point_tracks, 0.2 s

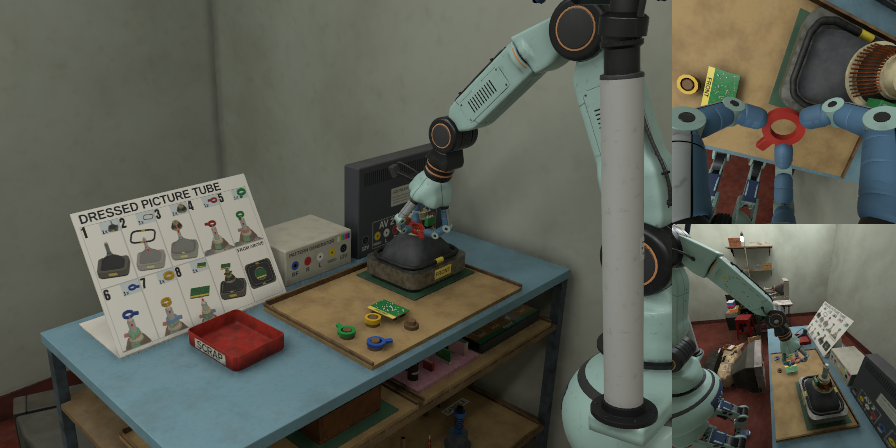R 176 14 1519, -23 78 59, 83 -16 54, 32, tips 0 -25 132, 21 12 132, -21 11 133. Base. Camera 722, 0 -94 -35
0: (431.8, 185.3, 1.449)
1: (405.8, 231.5, 1.505)
2: (423.8, 227.5, 1.533)
3: (0.000, -0.025, 0.132)
4: (0.021, 0.012, 0.132)
5: (-0.021, 0.011, 0.133)
base: (0.000, 0.000, 0.000)

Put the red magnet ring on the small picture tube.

0: (430.7, 173.9, 1.463)
1: (407.9, 219.2, 1.525)
2: (422.9, 219.1, 1.537)
3: (0.000, -0.020, 0.130)
4: (0.014, 0.008, 0.128)
5: (-0.014, 0.008, 0.129)
